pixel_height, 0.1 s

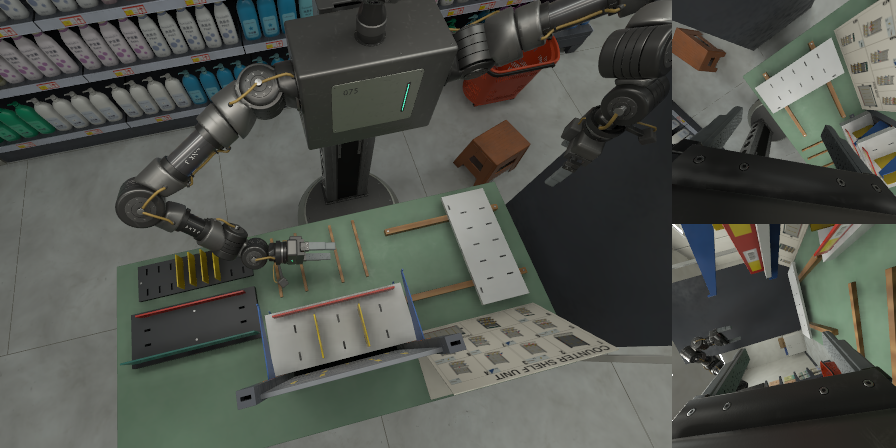R -29 942 278, 99 15 6, -15 99 2, 102. L 516 681 417, 0 100 0, -52 0 -85, 110. Base. Camera 1109, -1 93 36, 100 1 0

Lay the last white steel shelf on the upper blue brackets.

R345246154499498503500 L560160428 B500500500
